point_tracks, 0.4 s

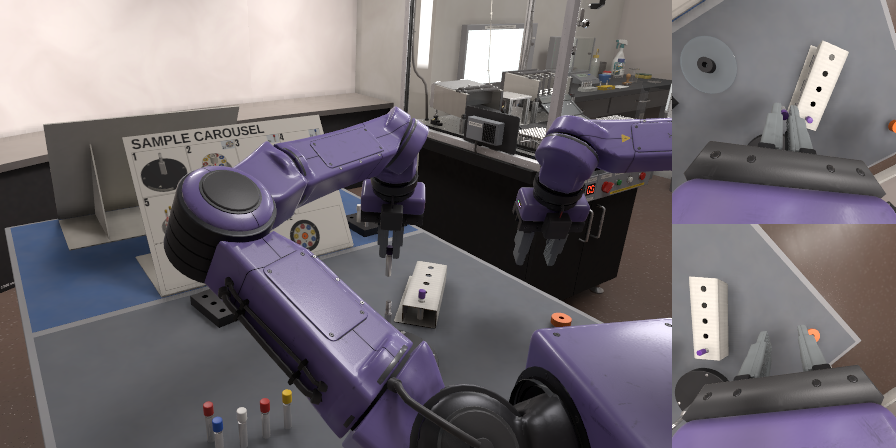R 325 50 892, 0 73 68, 100 2 -2, 39. L 89 39 904, 2 75 66, 99 6 -10, 11. Base. Camera 511, 1 -92 -39
0: (553.3, 197.1, 0.810)
1: (515.6, 253.1, 0.892)
2: (551.8, 253.7, 0.891)
10: (392.4, 189.4, 0.825)
11: (398.1, 247.2, 0.903)
12: (379.5, 246.0, 0.906)
base: (0.000, 0.000, 0.000)

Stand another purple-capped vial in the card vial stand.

0: (553.2, 197.1, 0.810)
1: (515.5, 253.1, 0.892)
2: (551.8, 253.7, 0.891)
10: (431.7, 201.5, 0.839)
11: (433.7, 257.3, 0.917)
12: (416.8, 256.3, 0.920)
